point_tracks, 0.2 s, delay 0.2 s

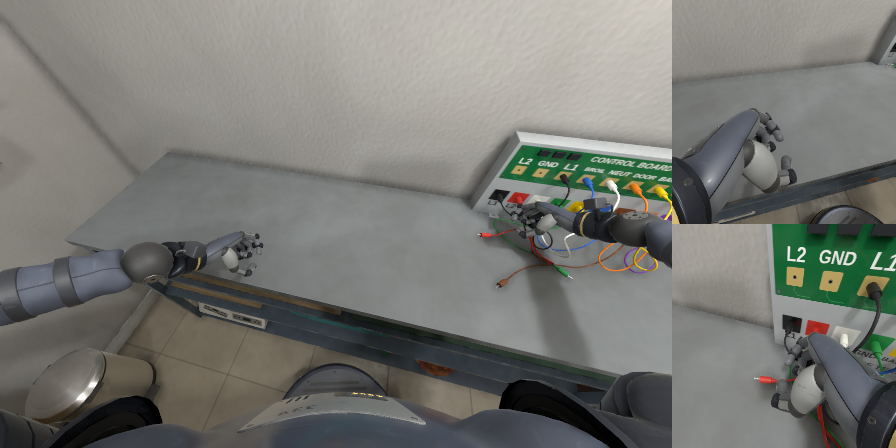R 514 5 660, -57 42 71, 19 -77 61, 13, tips 17 27 106, 17 67 108, 7 44 74, -10 40 66, -21 39 59. L -195 94 572, 57 57 59, -14 78 -61, 13, tips 17 -27 107, 17 -67 107, 7 -44 74, -10 -40 66, -22 -39 60. Base. Head -2 52. Camera 597, 0 -62 -79
0: (564.1, 205.1, 0.575)
1: (512.9, 229.3, 0.650)
2: (509.7, 220.4, 0.670)
3: (0.017, 0.027, 0.106)
4: (0.017, 0.067, 0.108)
5: (0.007, 0.044, 0.074)
6: (-0.010, 0.040, 0.066)
7: (-0.021, 0.039, 0.059)
10: (216.3, 234.4, 0.501)
11: (255.7, 266.0, 0.562)
12: (260.3, 254.5, 0.582)
13: (0.017, -0.027, 0.107)
14: (0.017, -0.067, 0.107)
15: (0.007, -0.044, 0.074)
16: (-0.010, -0.040, 0.066)
17: (-0.022, -0.039, 0.060)
base: (0.000, 0.000, 0.000)
head: (-0.033, 0.903)

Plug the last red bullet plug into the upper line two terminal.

0: (554.1, 211.9, 0.602)
1: (506.1, 234.3, 0.677)
2: (503.2, 225.7, 0.697)
4: (0.017, 0.067, 0.107)
10: (216.2, 234.5, 0.500)
11: (255.6, 266.1, 0.561)
12: (260.3, 254.5, 0.582)
14: (0.018, -0.067, 0.107)
17: (-0.021, -0.039, 0.059)
